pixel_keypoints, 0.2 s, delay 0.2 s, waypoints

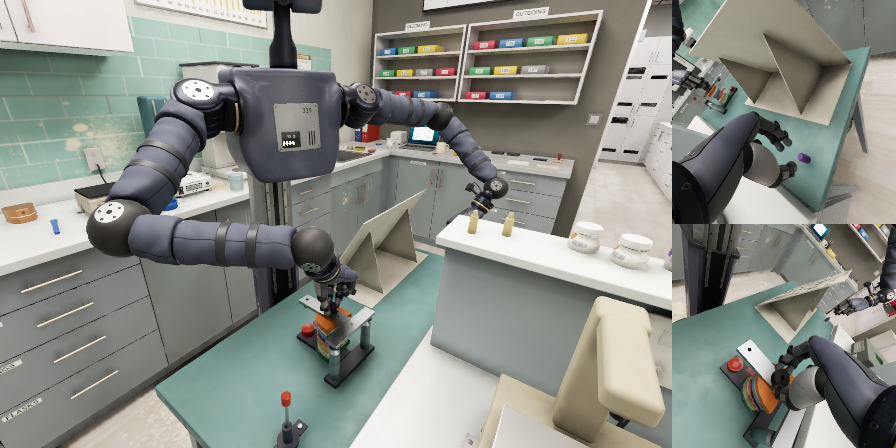R -13 179 684, -1 92 40, 39 -36 85, 19, tips 14 30 124, 25 63 125, 6 65 125, -10 40 62, -21 39 56. L 409 66 1074, -1 92 40, 97 -9 23, 23, tips 15 -28 124, 24 -66 126, 6 -66 125, -10 -40 66, -21 -39 59. Base. Camera 566, 1 -92 -39

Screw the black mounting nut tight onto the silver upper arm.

R493552502488626516498620488t505529488i497484494m500486494r500501496l500501497 L623479499621526498612528501t500500500m500500500r500500500l500500499 B500500500
